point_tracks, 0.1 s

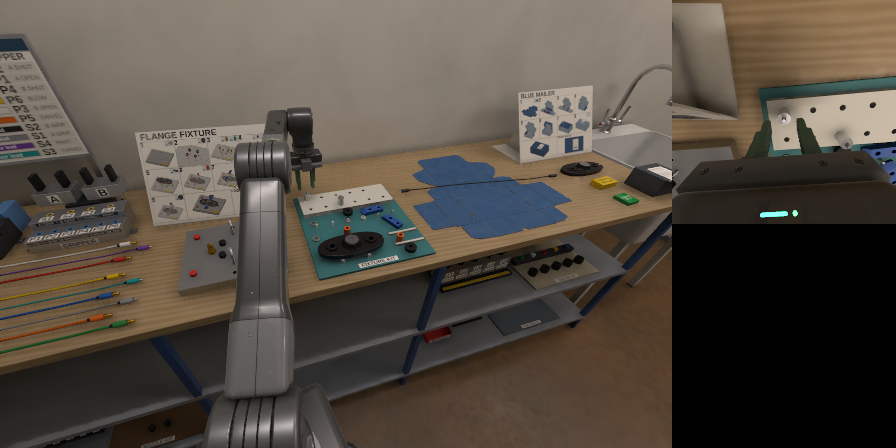R -104 -135 1013, 0 77 64, 96 -18 22, 35. Camera 627, 0 -77 -63
0: (302.5, 152.1, 0.937)
1: (297.1, 185.3, 1.007)
2: (312.7, 182.9, 1.020)

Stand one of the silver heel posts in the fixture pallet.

0: (302.8, 153.8, 0.941)
1: (297.4, 186.7, 1.012)
2: (312.9, 184.3, 1.024)
